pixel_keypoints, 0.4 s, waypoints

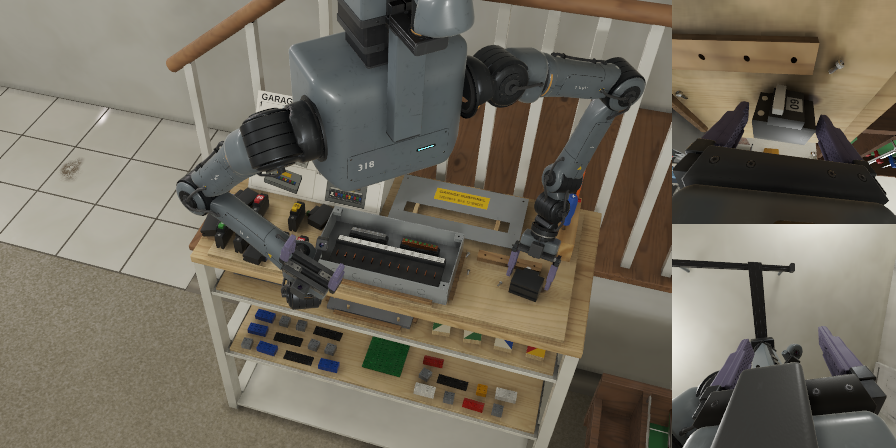R -41 63 1413, 13 -39 -91, 86 51 -10, 94. L 514 142 2027, -18 90 41, 88 33 -35, 94. Base. Camera 1625, -3 -69 -72

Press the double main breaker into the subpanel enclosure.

R471580500 L703519500704586504677571497 B500500500
